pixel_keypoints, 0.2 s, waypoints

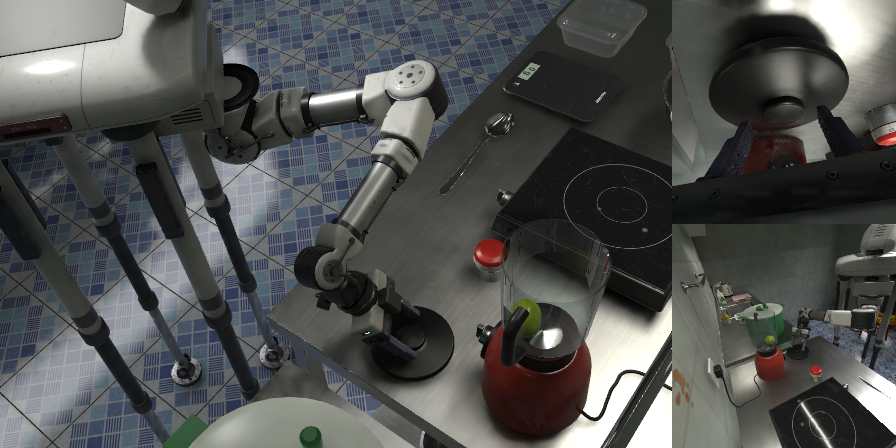R 126 186 1294, 67 52 52, 11 -77 62, 72. Camera 1167, -12 -64 -76

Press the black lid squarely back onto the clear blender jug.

R530613505573699504577630504
